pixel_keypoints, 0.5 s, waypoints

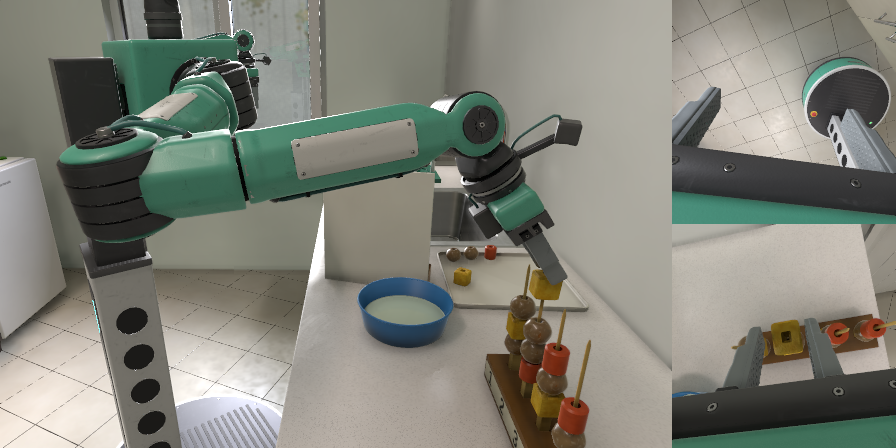R 263 50 580, 58 77 27, -5 36 -93, 37. L -312 -428 1659, 1 93 36, 55 29 -78, 110. Base. Camera 1409, -1 -93 -36

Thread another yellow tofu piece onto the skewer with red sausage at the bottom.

R665437493706542478718561511 L409267500420322500405317500 B500500500
